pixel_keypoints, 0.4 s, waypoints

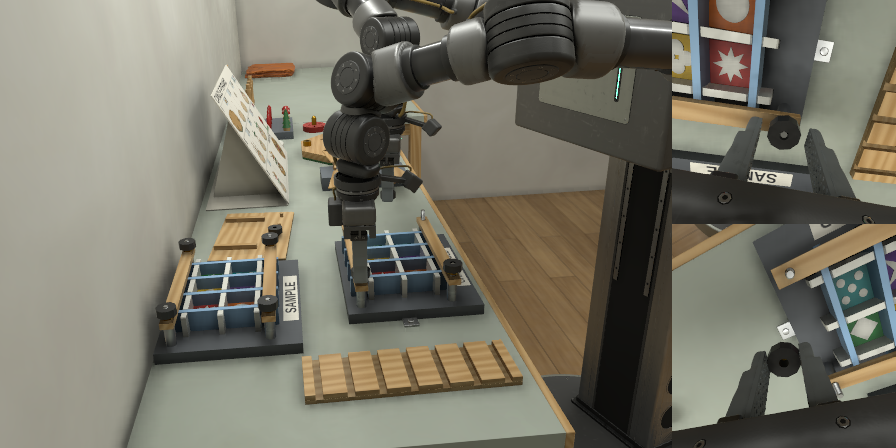R 100 -62 1254, 3 92 39, -12 39 -91, 29. L 37 67 1014, 4 92 39, 0 39 -92, 42. Base. Camera 1304, -4 -92 -39

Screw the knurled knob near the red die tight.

R585367479581454475588464483 L521455500
